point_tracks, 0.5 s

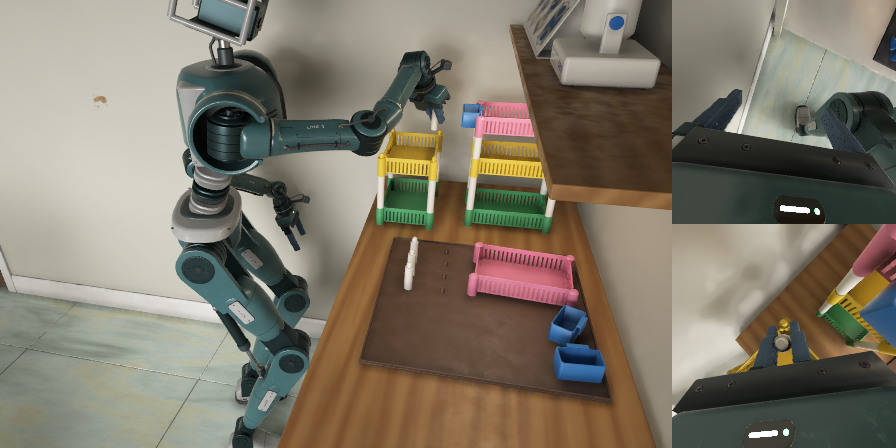R 294 -309 1525, 41 53 74, 69 35 -64, 18. L -134 56 1914, 38 85 38, -11 45 -89, 110. Base. Camera 1554, -2 -87 -50
0: (424.3, 87.1, 1.436)
1: (430.9, 115.5, 1.537)
2: (441.4, 118.4, 1.513)
10: (284.8, 210.3, 1.869)
11: (295.2, 247.1, 1.857)
12: (301.4, 230.3, 1.972)
base: (0.000, 0.000, 0.000)

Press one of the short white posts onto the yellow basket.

0: (429.9, 87.9, 1.459)
1: (438.4, 116.6, 1.554)
2: (444.0, 118.1, 1.541)
